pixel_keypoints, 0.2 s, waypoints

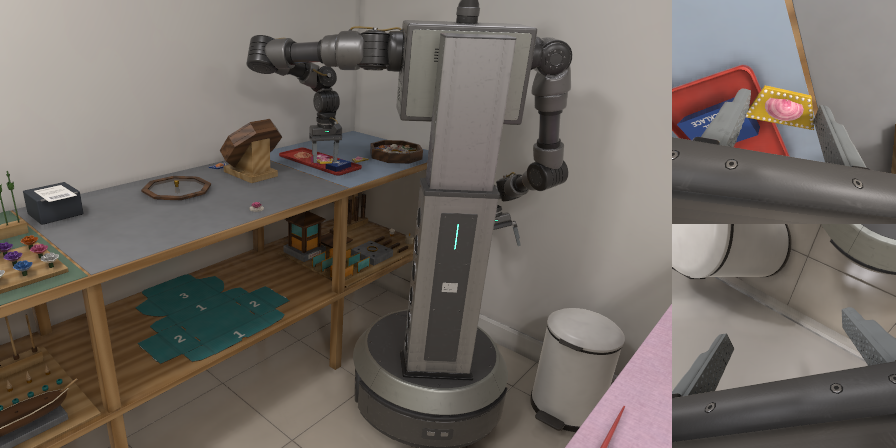R 636 86 2058, 28 96 9, -94 25 23, 110. L -40 -239 1967, -3 91 40, -96 8 -25, 65. Base. Camera 1423, 3 -91 -40

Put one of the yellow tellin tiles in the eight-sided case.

R656487500681526500647538500 L528344553517388564535393539 B500500501
